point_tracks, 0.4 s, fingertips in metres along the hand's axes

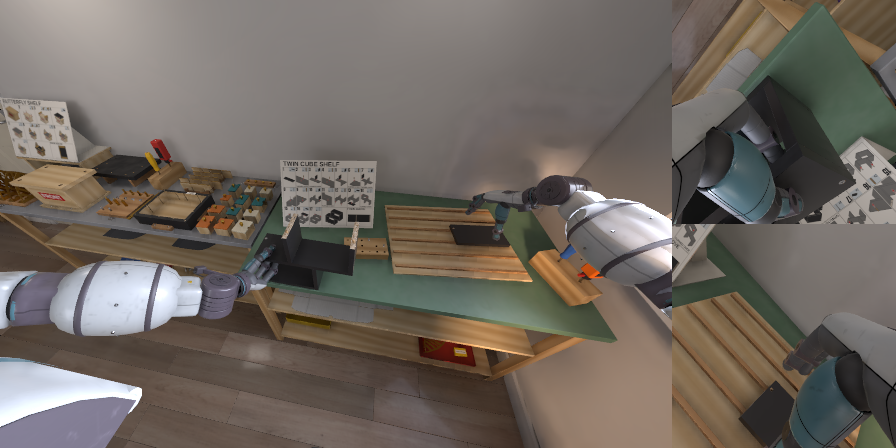R 538 -9 821, -2 69 72, -28 -70 66, 115, tips 22 -11 153, 29 121 156, 6 127 154. L -220 105 776, 40 -65 65, 0 -71 -71, 10, tips 22 -35 155, 29 -65 154, 6 -66 153. Base. Camera 757, 0 -71 -71
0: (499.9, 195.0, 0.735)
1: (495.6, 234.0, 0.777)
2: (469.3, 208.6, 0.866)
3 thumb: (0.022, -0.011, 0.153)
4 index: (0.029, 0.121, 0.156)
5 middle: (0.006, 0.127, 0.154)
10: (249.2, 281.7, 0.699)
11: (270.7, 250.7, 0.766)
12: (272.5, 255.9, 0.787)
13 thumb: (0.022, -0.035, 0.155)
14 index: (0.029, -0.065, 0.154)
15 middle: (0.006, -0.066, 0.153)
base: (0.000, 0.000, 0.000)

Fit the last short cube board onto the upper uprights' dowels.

0: (501.0, 195.8, 0.805)
1: (494.0, 232.1, 0.844)
2: (477.0, 208.1, 0.938)
4 index: (0.029, 0.127, 0.154)
10: (249.3, 281.6, 0.700)
11: (271.1, 251.5, 0.771)
12: (272.3, 255.0, 0.785)
13 thumb: (0.025, -0.055, 0.150)
14 index: (0.029, -0.056, 0.151)
15 middle: (0.006, -0.062, 0.151)
